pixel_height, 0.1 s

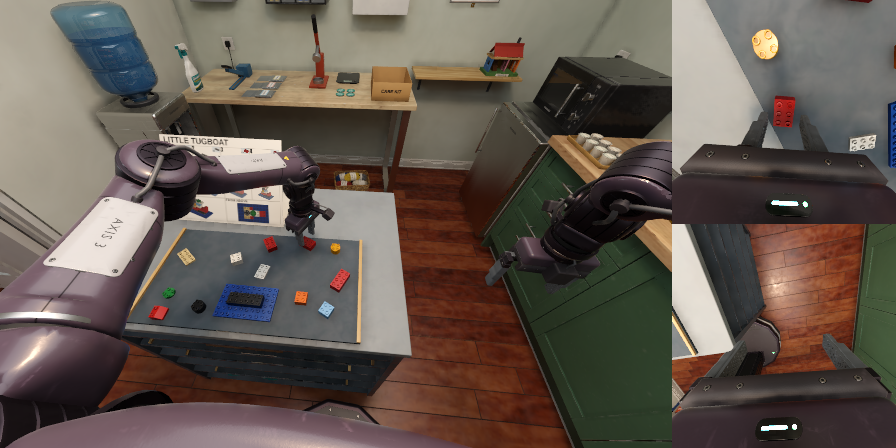R 390 463 246, 0 100 0, 99 0 -16, 110. L -98 612 492, 0 100 0, -53 0 -85, 45. Base. Camera 669, 0 75 67, 100 0 0

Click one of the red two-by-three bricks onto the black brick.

R520282206 L306239038 B500500500
